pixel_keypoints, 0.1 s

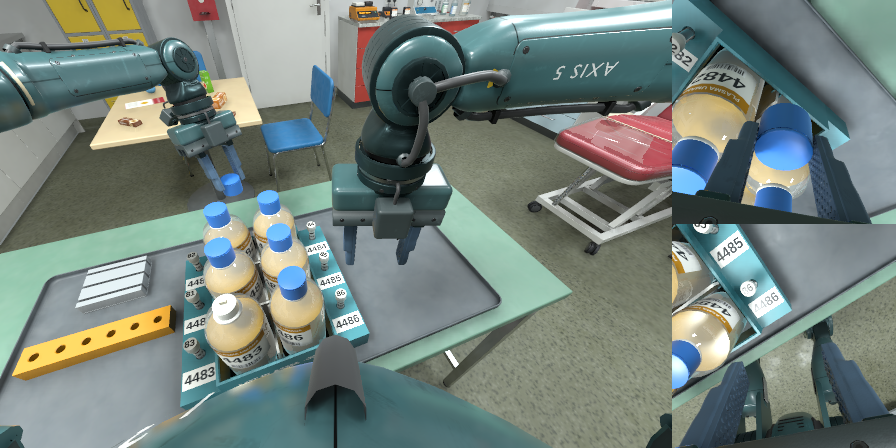R 52 38 337, 0 71 71, 100 0 1, 56. L -220 -92 538, 21 80 56, 63 -55 55, 39. Base. Head 0 45. Camera 529, 0 -71 -71

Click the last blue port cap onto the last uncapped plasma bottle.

R553426500 L352314388397408400374425405 B500500500
